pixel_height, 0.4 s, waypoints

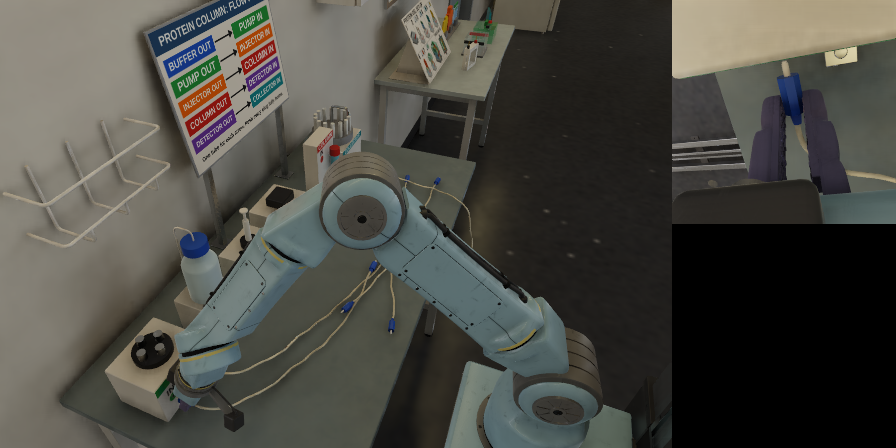R -271 764 437, -38 92 7, 39 9 92, 12. Base. Camera 821, -1 64 77, 100 2 0

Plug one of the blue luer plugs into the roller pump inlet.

R180398056500500500488 B500500500
